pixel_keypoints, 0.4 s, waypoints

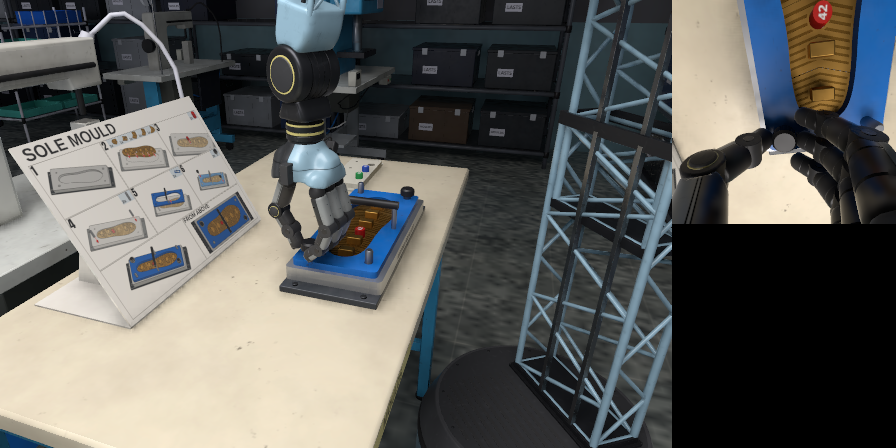R -46 27 851, 1 91 42, 88 20 -44, 26, tips 0 -25 176, 30 20 177, 0 24 179, -30 20 177. Camera 454, 0 -91 -42

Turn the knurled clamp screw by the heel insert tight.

R470423500459519499486526501t500499500i500502500m500502500r500502500
